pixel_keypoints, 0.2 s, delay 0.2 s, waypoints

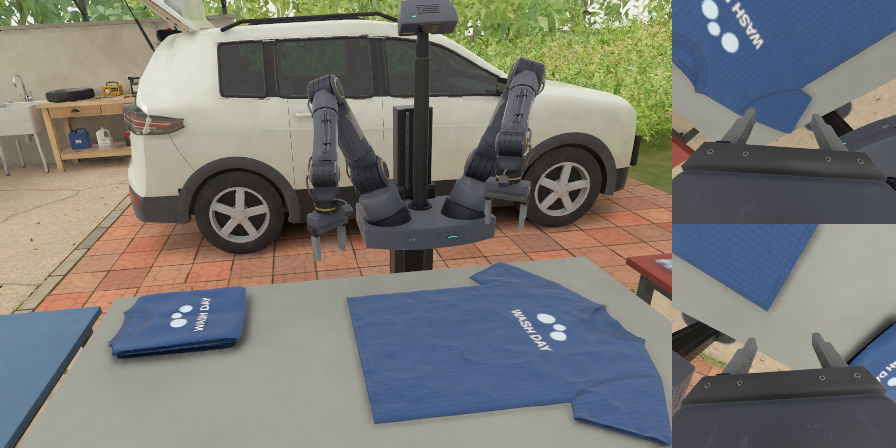R -17 75 1346, 6 92 38, -73 30 -62, 80. L 473 -6 1345, 5 92 38, -85 -16 51, 80. Base. Camera 747, -5 -93 -38

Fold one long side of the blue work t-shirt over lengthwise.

R498496488509545492493565484 L694456499674511503704523494 B500500500
